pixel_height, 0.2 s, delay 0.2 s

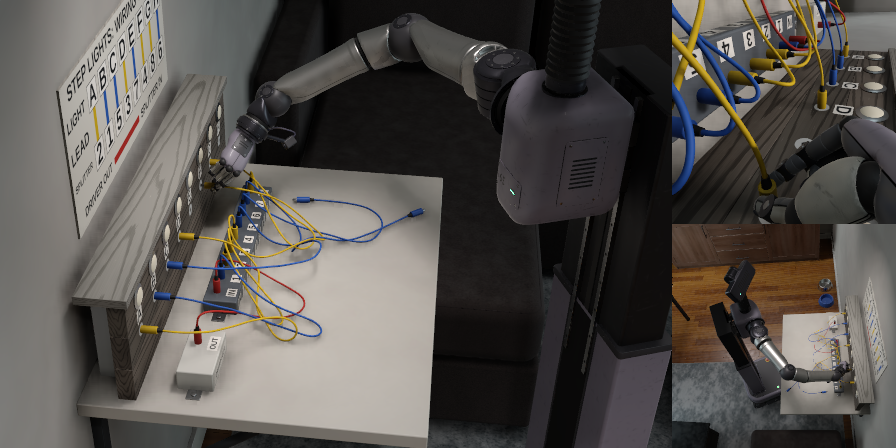R -217 1109 1747, -62 78 7, -12 0 -99, 2, tips 11 28 104, 13 48 106, 6 38 55, -8 35 49. Base. Camera 1213, 1 57 82, 100 -2 0

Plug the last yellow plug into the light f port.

R212183104500500500498t504524490i505478489m500500499r500501499 B500500500
